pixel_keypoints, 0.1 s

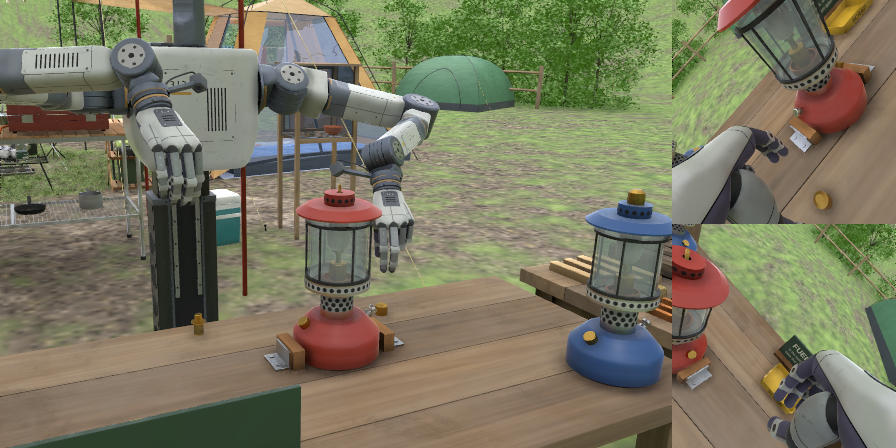R -244 -47 1021, -2 97 26, 67 21 -71, 17, tips 15 31 124, 21 63 125, 4 63 125, -12 64 122, -28 66 109. L 96 70 1307, -2 97 26, -14 -26 96, 78, tips 14 0 124, 24 -93 125, 7 -93 126, -10 -41 62, -21 -39 58. Base. Camera 524, 2 -97 -26

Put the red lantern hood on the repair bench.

R344342500340452502354458498t500500500i500500499m500500500r500500500 L550417487542495490553515485t500500500i500500500m500500500r500500502l500500501 B500500500
